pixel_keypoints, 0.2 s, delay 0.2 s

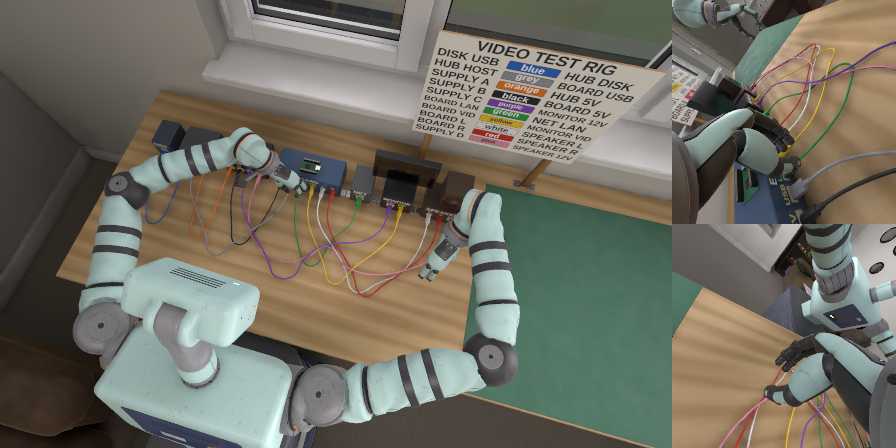R 234 107 914, 1 38 93, -74 63 -24, 30, tips 13 18 104, 20 60 105, 6 61 105. L -123 -91 1073, 2 33 94, -96 -26 12, 16, tips 13 -25 104, 20 -54 105, 5 -54 105. Base. Camera 1792, -1 -38 -93

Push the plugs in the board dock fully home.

R609542500604554501588577499t500500500i500500500m500500500 L442422529445449525454453526t501491498i499505499m500505499 B500500500
